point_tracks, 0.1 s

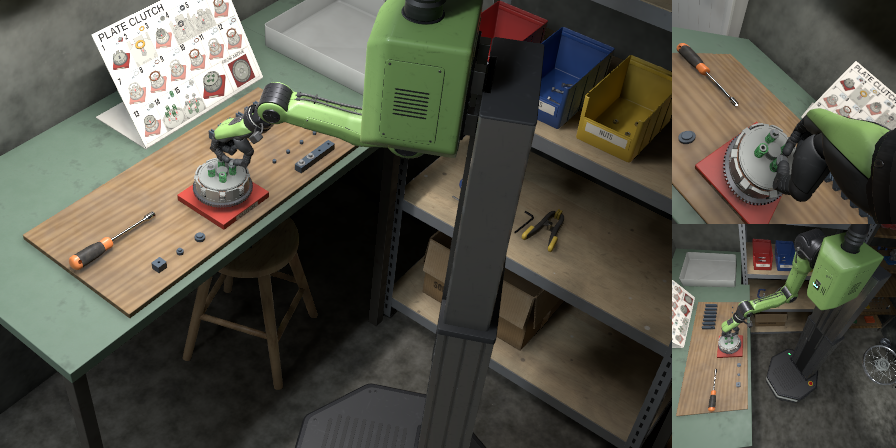R -234 -135 2095, -4 73 69, -90 -32 29, 3, tips 17 33 106, 18 57 108, 6 43 74, -10 40 66. Base. Camera 2317, 4 -73 -69
0: (228.9, 120.2, 2.013)
1: (235.2, 164.4, 2.092)
2: (226.5, 161.4, 2.098)
3: (0.017, 0.033, 0.106)
4: (0.018, 0.057, 0.108)
5: (0.006, 0.043, 0.074)
6: (-0.010, 0.040, 0.066)
base: (0.000, 0.000, 0.000)

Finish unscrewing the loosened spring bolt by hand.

0: (228.6, 120.2, 2.013)
1: (234.9, 164.4, 2.093)
2: (226.4, 161.4, 2.099)
3: (0.017, 0.031, 0.106)
4: (0.018, 0.053, 0.108)
6: (-0.010, 0.040, 0.065)
